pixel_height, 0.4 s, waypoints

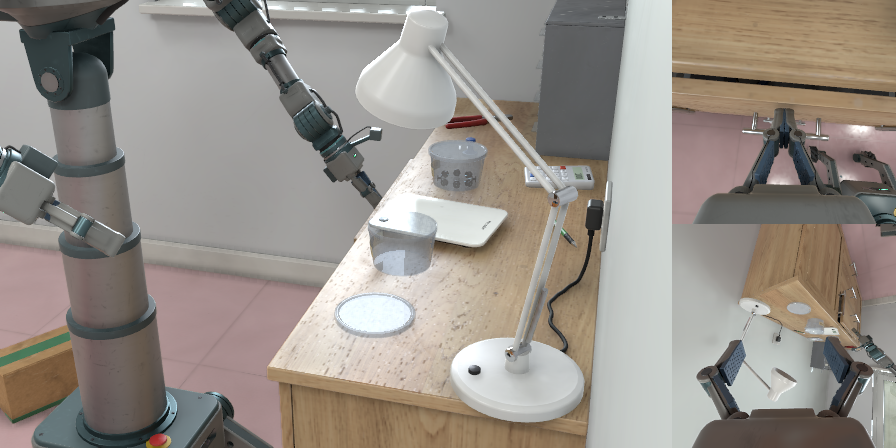R -268 389 840, 69 67 28, -53 20 82, 96. L 75 677 1624, 61 78 -16, -26 0 -97, 0. Camera 848, -1 41 91, 100 2 0

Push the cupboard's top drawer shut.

R104239459 L391201173500500499500
